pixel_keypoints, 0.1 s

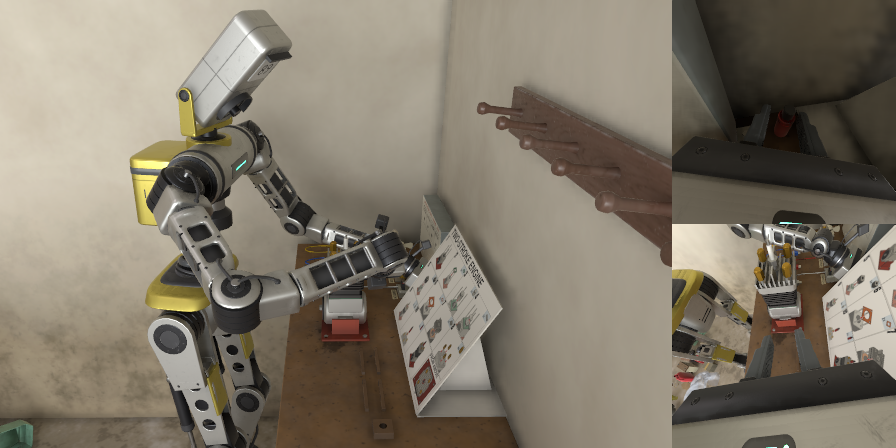R 64 115 1236, -15 31 94, 98 -6 18, 31. L 319 200 1601, 81 57 -13, -39 35 -85, 37. Base. Camera 830, 1 -92 -38

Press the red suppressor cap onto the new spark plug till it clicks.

R540557500 L576567501609607508612601493 B500500500
